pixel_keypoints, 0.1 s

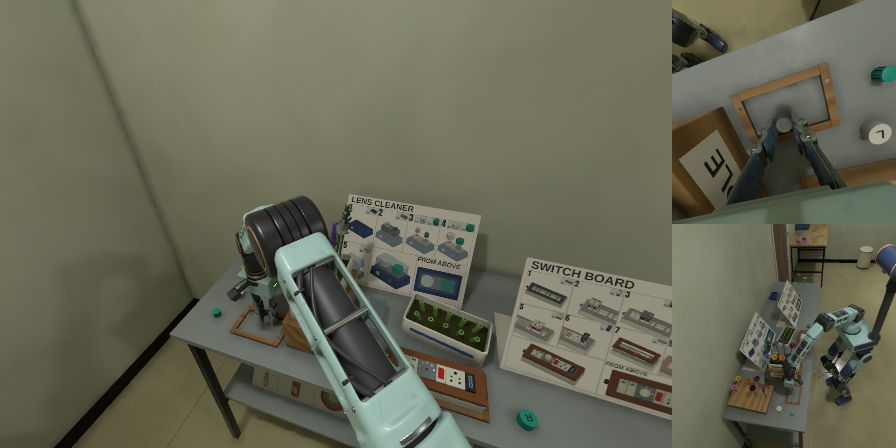R -205 275 880, 0 82 57, -93 -21 30, 26. Base. Camera 1536, 0 -82 -57

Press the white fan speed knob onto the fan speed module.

R424589490433633495427629487 B500500500
